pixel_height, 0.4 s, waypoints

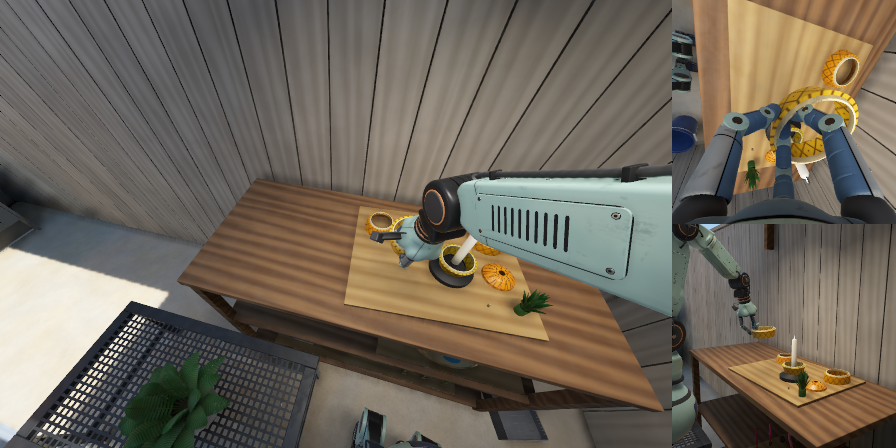R 168 451 300, 0 95 31, 47 -27 84, 8, tips 0 -13 148, 9 8 147, -11 5 147. Base. Camera 672, 0 76 65, 100 0 0

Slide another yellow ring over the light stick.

R440230282500516500492t500513494i501493499m499496499 B500500500
